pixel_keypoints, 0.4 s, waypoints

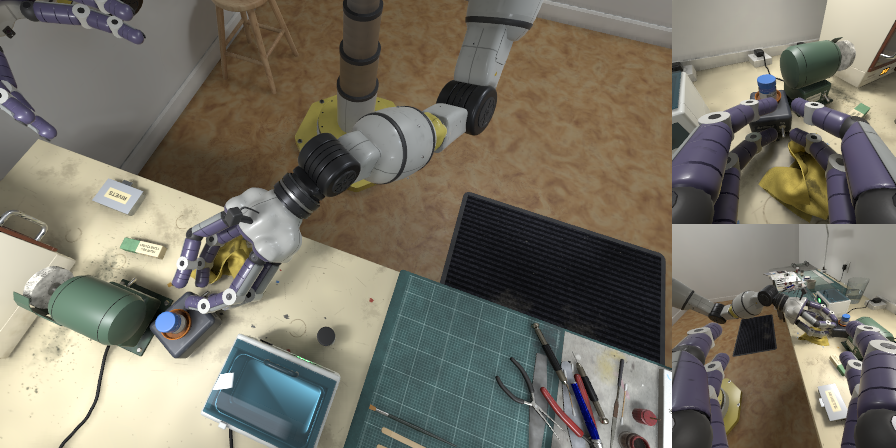R -431 -262 551, 84 53 13, -49 83 -25, 202, tips 29 -117 235, 29 116 235, -29 116 235, -29 -116 235. L -257 122 622, -73 67 13, -61 -73 31, 22, tips 29 24 234, 29 -23 234, -29 -23 234, -29 23 235. Camera 682, -1 -38 -92

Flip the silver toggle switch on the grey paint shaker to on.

R178203500 L410538525362583525373612523t500500500i500500500m500500500r500500500
